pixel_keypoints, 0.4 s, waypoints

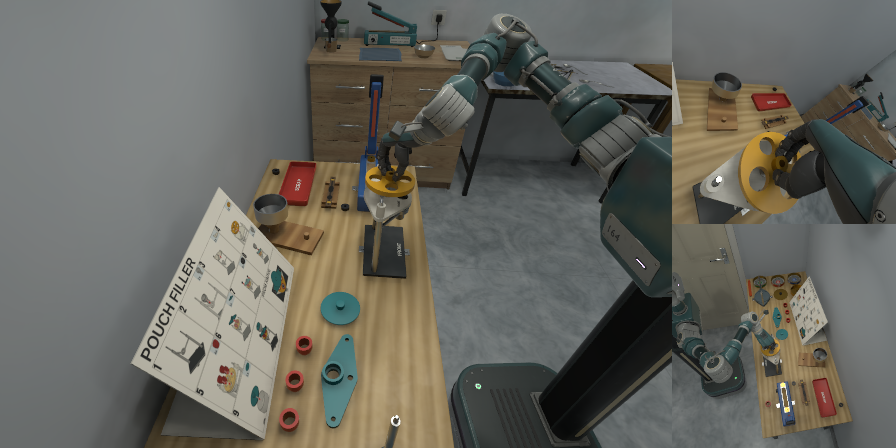R 132 -121 865, -4 75 66, -53 -58 62, 16, tips 14 32 124, 24 62 125, 6 63 125, -10 43 56, -22 42 51. Base. Camera 734, 0 -76 -65

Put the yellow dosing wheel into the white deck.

R561360508557431513550426502t501514495i499494498m501493497r500499500l501499501
